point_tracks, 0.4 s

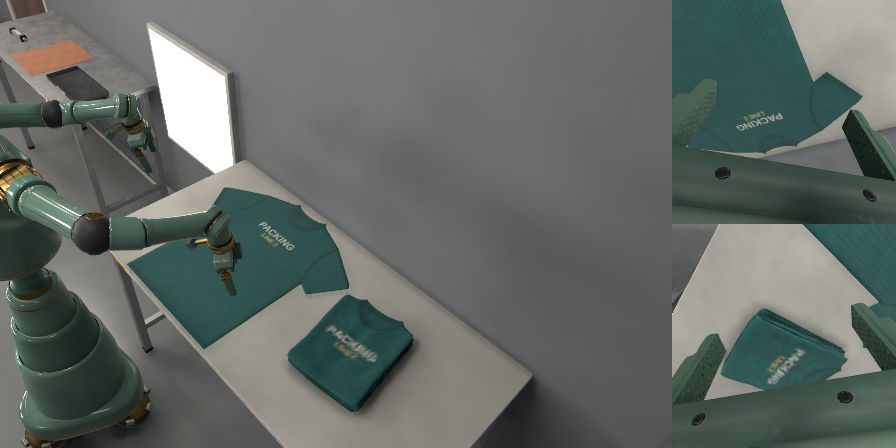R -294 147 1529, 9 72 69, -12 -68 72, 110. L -631 -223 1829, 15 70 70, -12 -69 72, 110. Base. Camera 1496, 5 -73 -68
0: (221.7, 245.6, 1.446)
1: (231.3, 292.2, 1.482)
2: (232.2, 257.8, 1.576)
10: (135.5, 128.6, 1.745)
11: (152.1, 146.6, 1.875)
12: (147.3, 169.4, 1.782)
base: (0.000, 0.000, 0.000)

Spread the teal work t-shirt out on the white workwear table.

0: (223.3, 255.5, 1.472)
1: (232.7, 301.0, 1.509)
2: (233.5, 266.7, 1.602)
10: (137.9, 138.6, 1.771)
11: (154.1, 155.6, 1.901)
12: (149.5, 178.5, 1.808)
